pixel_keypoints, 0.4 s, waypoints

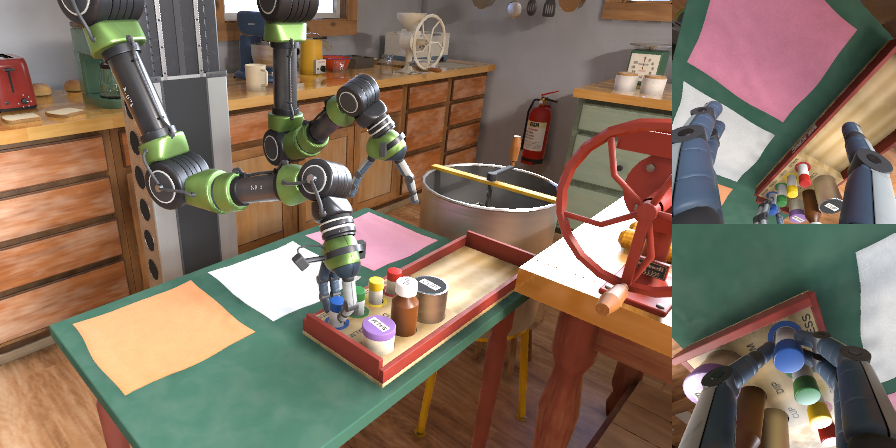R 4 156 915, -4 90 44, -44 -41 80, 19, tips 0 -16 145, 12 19 146, -12 20 147. L 111 -71 1185, -2 91 41, 96 14 -26, 126, tips 0 75 145, 12 -74 147, -12 -74 147. Base. Camera 582, 2 -91 -41

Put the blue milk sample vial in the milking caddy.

R504546503504636509498625496t500512496i500490496m500489497 L549380500 B500500500
